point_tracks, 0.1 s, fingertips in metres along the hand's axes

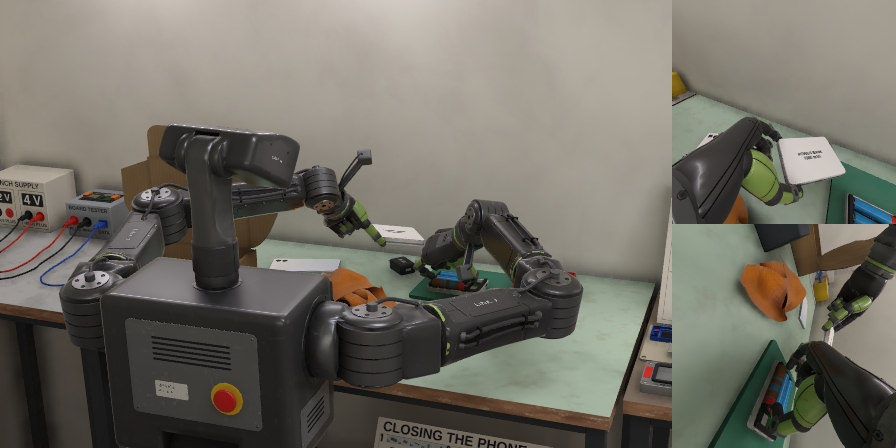R 218 107 2033, 27 59 76, -91 -11 41, 36, tips 15 12 113, 15 81 113, 7 45 63, -10 41 57, -22 41 51. L 75 19 2098, 64 64 42, 30 30 -91, 46, tips 14 -5 124, 15 -88 125, 6 -45 63, -10 -43 56, -22 -42 51. Base. Camera 1607, -3 -94 -33
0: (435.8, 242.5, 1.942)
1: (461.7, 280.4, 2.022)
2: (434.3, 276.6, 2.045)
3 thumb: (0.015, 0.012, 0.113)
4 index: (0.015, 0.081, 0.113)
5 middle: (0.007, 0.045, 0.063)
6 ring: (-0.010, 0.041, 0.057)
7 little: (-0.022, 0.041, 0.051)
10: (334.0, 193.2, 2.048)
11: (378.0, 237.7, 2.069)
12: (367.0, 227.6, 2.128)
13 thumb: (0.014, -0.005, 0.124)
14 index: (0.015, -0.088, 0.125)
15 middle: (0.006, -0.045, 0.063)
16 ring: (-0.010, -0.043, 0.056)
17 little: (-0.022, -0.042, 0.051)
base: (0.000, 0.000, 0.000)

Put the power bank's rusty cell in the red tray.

0: (436.0, 237.0, 1.938)
1: (458.2, 274.7, 2.021)
2: (438.3, 271.9, 2.038)
3 thumb: (0.016, 0.025, 0.110)
4 index: (0.017, 0.068, 0.110)
5 middle: (0.007, 0.045, 0.062)
6 ring: (-0.010, 0.043, 0.056)
7 little: (-0.022, 0.042, 0.050)
10: (333.8, 193.0, 2.047)
11: (376.5, 236.4, 2.075)
12: (368.0, 228.5, 2.121)
13 thumb: (0.017, -0.034, 0.121)
14 index: (0.017, -0.062, 0.123)
17 little: (-0.021, -0.042, 0.051)
